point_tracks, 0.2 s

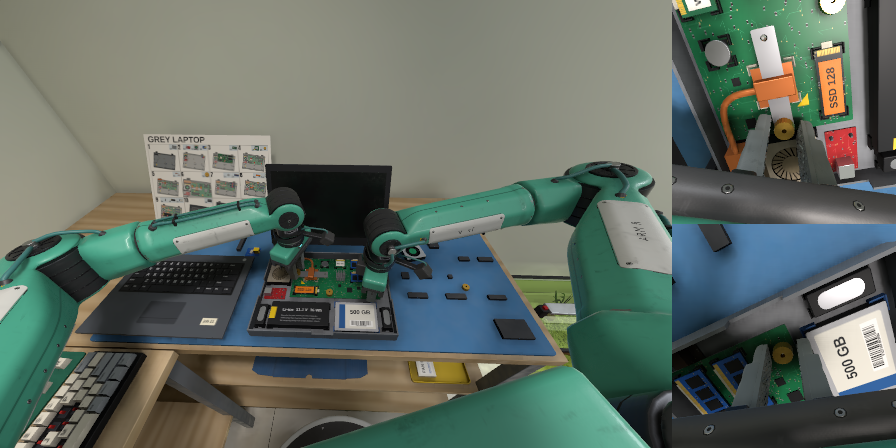R 91 171 565, 0 75 67, -28 64 -72, 25. L -105 125 605, 0 75 66, -40 61 -69, 25. Base. Camera 1334, 0 -75 -66
0: (377.4, 260.7, 0.485)
1: (372.6, 283.5, 0.581)
2: (369.7, 298.6, 0.550)
10: (289.9, 237.8, 0.525)
11: (291.6, 275.6, 0.590)
12: (300.2, 263.2, 0.620)
base: (0.000, 0.000, 0.000)

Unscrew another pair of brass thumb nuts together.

0: (377.4, 260.3, 0.486)
1: (376.8, 285.1, 0.578)
2: (365.6, 296.0, 0.555)
10: (289.6, 237.9, 0.525)
11: (288.4, 273.3, 0.595)
12: (302.9, 265.2, 0.615)
